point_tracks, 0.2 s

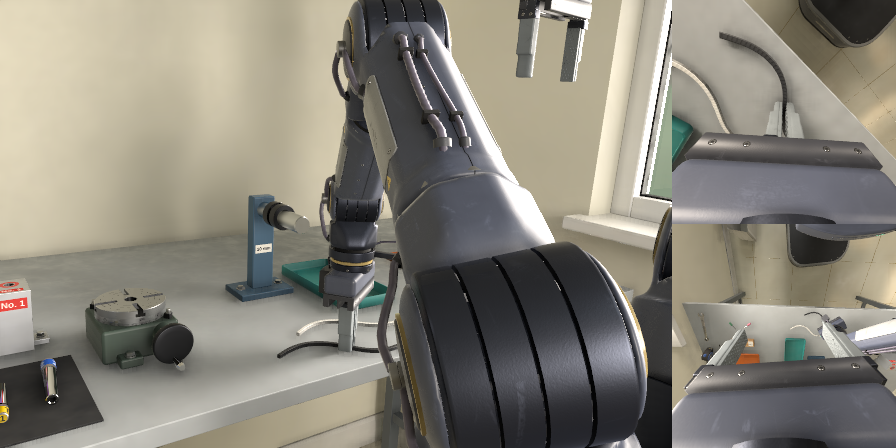R 296 -214 808, -5 97 23, -75 11 -66, 110. L 17 181 892, -5 97 23, -32 20 -92, 5. Camera 1192, 5 -97 -23
0: (558.9, -21.8, 0.781)
1: (569.3, 72.6, 0.851)
2: (522.1, 67.1, 0.766)
10: (350.1, 266.2, 0.864)
11: (343.3, 343.6, 0.880)
12: (348.2, 337.3, 0.903)

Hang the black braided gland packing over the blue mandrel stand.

0: (558.9, -21.8, 0.781)
1: (569.3, 72.6, 0.851)
2: (522.0, 67.1, 0.766)
10: (351.0, 253.3, 0.859)
11: (344.5, 330.6, 0.879)
12: (348.1, 325.5, 0.897)
